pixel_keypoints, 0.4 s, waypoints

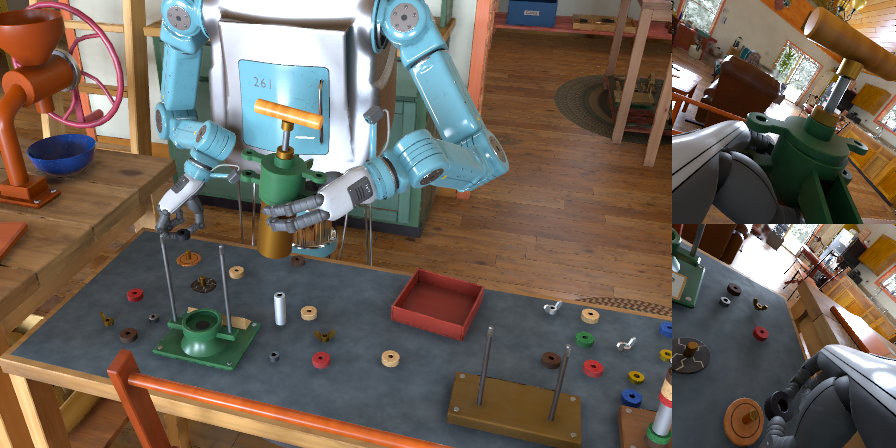R -334 28 1394, 0 86 50, -83 28 -48, 13, tips 18 27 107, 17 65 108, 7 44 63. L -82 -30 946, -92 13 36, 24 -53 81, 46, tips 15 -17 124, 23 -77 125, 5 -79 125. Base. Camera 788, 0 -86 -51

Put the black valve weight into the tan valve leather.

R340442503351514501342518505t500505498i501494497m500500501 L519447499450453493439479505t509459486i499523495m500521494 B500500500
